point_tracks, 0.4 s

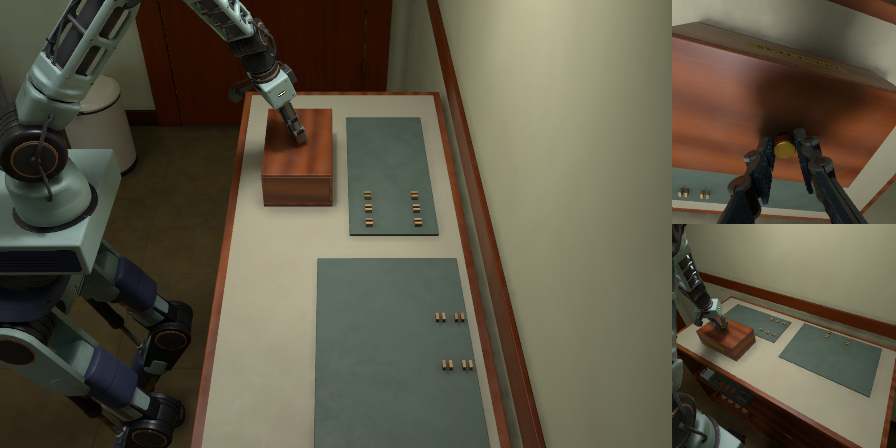R -93 -219 1562, 30 56 77, -50 -59 63, 25. Base. Camera 1077, 1 -71 -71
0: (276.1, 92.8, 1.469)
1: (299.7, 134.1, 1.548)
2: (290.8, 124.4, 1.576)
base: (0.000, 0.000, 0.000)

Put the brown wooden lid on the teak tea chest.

0: (276.1, 93.6, 1.471)
1: (301.7, 136.9, 1.543)
2: (288.9, 123.0, 1.583)
